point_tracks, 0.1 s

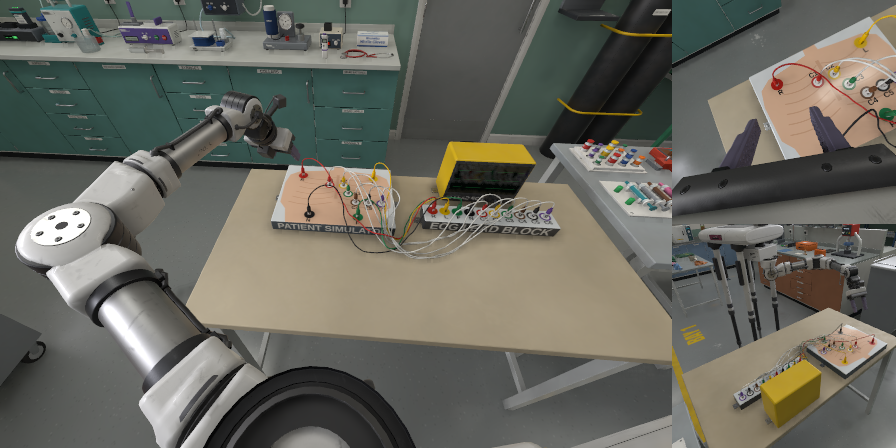R -144 -199 772, 21 14 97, 94 23 -24, 64. Base. Camera 1466, 0 -68 -74
0: (264.4, 133.1, 0.656)
1: (270.8, 150.2, 0.782)
2: (297.4, 155.3, 0.762)
base: (0.000, 0.000, 0.000)

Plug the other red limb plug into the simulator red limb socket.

0: (264.6, 133.1, 0.656)
1: (265.7, 149.3, 0.786)
2: (302.9, 156.3, 0.758)
